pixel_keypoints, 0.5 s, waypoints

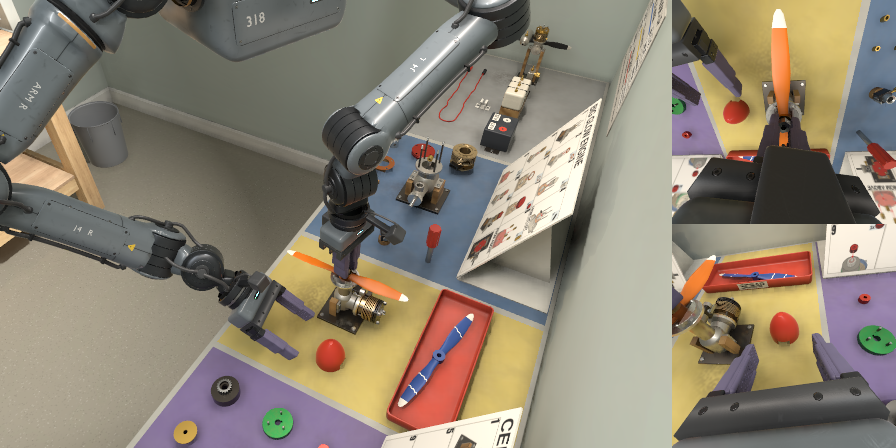R -69 198 906, 76 60 26, -30 67 -68, 76. L 18 78 923, -2 71 71, 64 -53 55, 16. Base. Camera 838, 2 -71 -71

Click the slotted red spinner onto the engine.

R408605499 L511493500514563488503561511 B500500500
